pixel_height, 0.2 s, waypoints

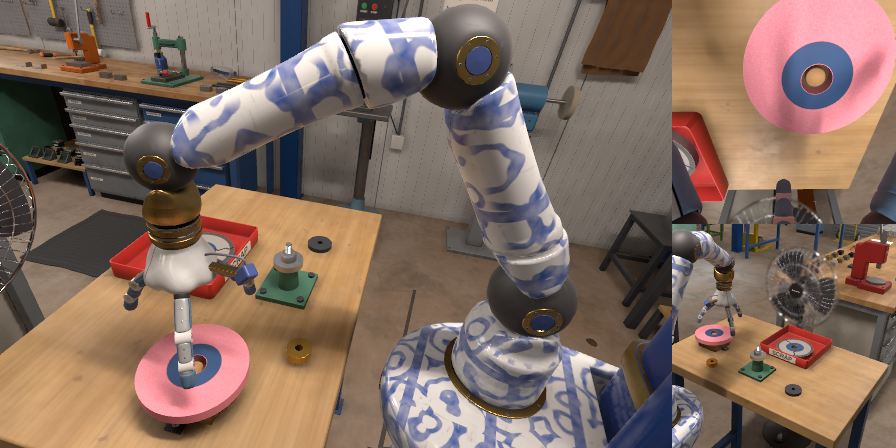R -174 406 367, 0 100 0, -69 0 -72, 142, tips 0 -98 136, 85 48 136, -85 49 136. Base. Camera 503, 4 52 85, 100 -8 0

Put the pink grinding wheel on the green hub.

R192345086499500500500t500499500i500500500m500500500 B500500500
